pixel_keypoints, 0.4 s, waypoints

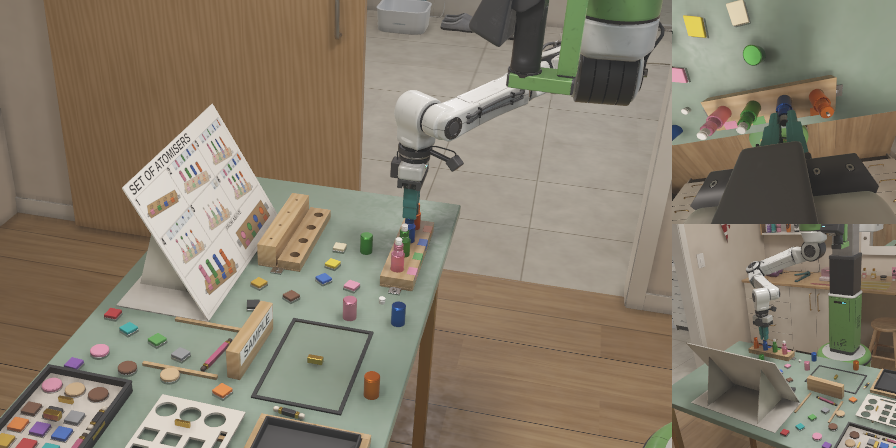R 157 -28 1896, -2 87 49, 26 -47 84, 12. Base. Camera 1804, 2 -87 -49

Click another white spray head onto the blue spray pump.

R577399499573479501574473496 B500500500
